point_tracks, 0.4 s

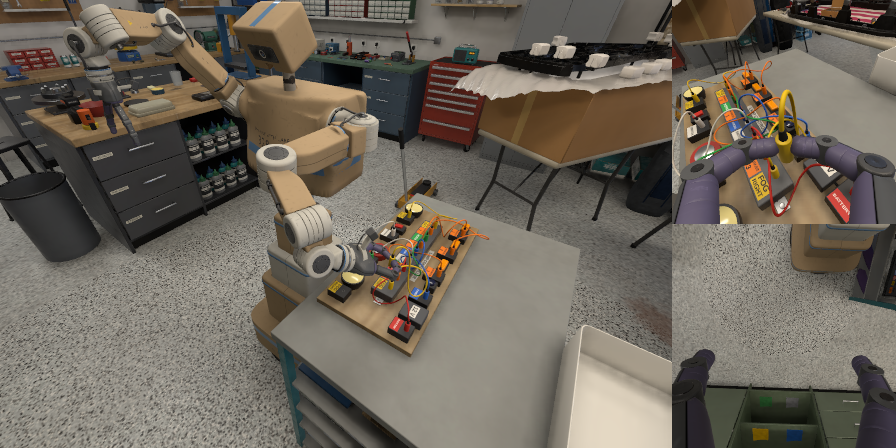R -625 -263 885, -2 81 59, 80 37 -48, 126, tips 0 -74 146, 0 74 147. L 144 89 745, 81 9 58, 42 61 -67, 8, tips 0 13 130, 0 -11 130. Base. Camera 1551, 0 -80 -60
0: (105.6, 90.5, 0.815)
1: (112.3, 128.6, 0.920)
2: (135.0, 139.7, 0.850)
3: (0.000, -0.074, 0.146)
4: (0.000, 0.074, 0.147)
10: (356.0, 257.8, 0.675)
11: (396.2, 262.8, 0.736)
12: (390.1, 255.2, 0.754)
13: (0.000, 0.013, 0.130)
14: (0.000, -0.011, 0.130)
base: (0.000, 0.000, 0.000)

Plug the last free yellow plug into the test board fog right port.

0: (105.6, 90.5, 0.815)
1: (112.2, 128.5, 0.921)
2: (135.0, 139.7, 0.851)
10: (356.6, 257.9, 0.676)
11: (395.8, 261.8, 0.739)
12: (391.4, 256.3, 0.752)
13: (0.000, 0.003, 0.122)
14: (0.000, 0.003, 0.123)
